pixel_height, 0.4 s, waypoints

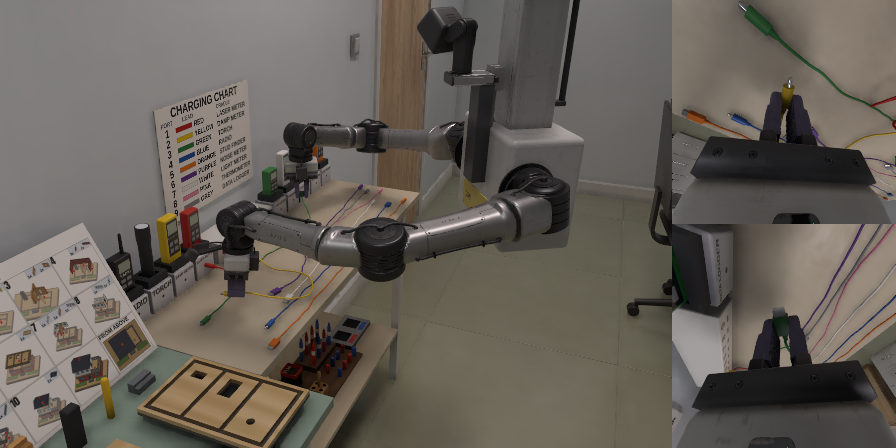R -103 662 1715, 0 100 0, 100 0 9, 15. L -228 708 1220, -9 100 -1, -10 0 99, 11. Base. Camera 768, 0 41 91, 100 0 0

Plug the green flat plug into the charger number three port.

R280200122500439500485 L235289060500500500489 B500500500
